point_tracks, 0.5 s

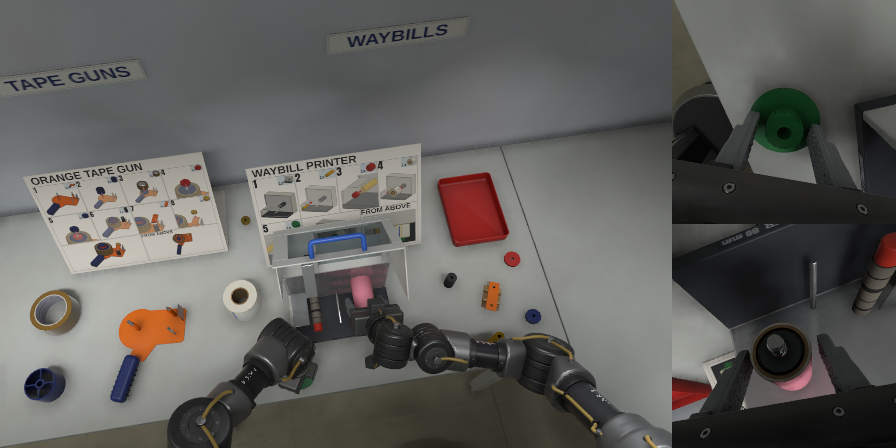R 67 185 1216, -22 -26 94, -98 7 -20, 66. L -85 360 1241, 3 43 90, 33 -85 40, 50. Camera 1293, -2 -43 -90
0: (378.4, 323.9, 1.103)
1: (380.9, 299.3, 1.225)
2: (345.8, 303.0, 1.207)
10: (295.1, 362.7, 1.133)
11: (305.0, 358.1, 1.255)
12: (294.6, 386.1, 1.227)

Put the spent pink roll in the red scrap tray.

0: (378.0, 323.0, 1.108)
1: (379.7, 298.6, 1.229)
2: (346.0, 302.2, 1.212)
10: (295.0, 362.8, 1.133)
11: (305.0, 358.1, 1.255)
12: (294.6, 386.2, 1.227)
